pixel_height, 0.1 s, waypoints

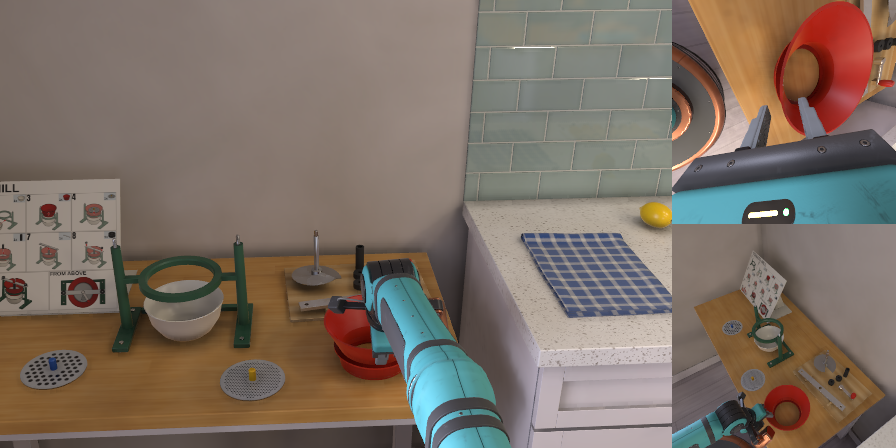R 79 798 1118, -3 87 48, -5 -49 87, 40. Camera 902, 0 44 90, 100 0 0

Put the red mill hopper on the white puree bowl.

R378352081501500500500
